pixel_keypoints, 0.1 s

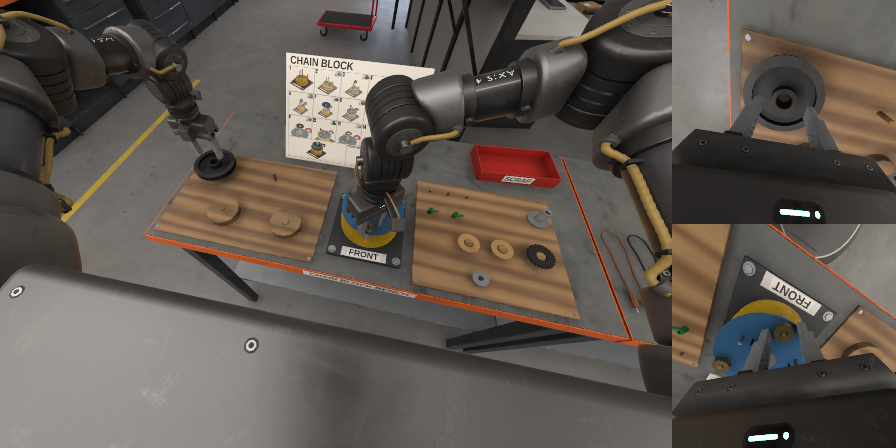R 80 2 566, 0 52 85, -86 43 -26, 36. L -391 -220 733, 0 52 85, 98 19 -11, 58. Base. Camera 588, 0 -52 -86

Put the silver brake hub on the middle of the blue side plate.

R542446473 L353340500 B500500500
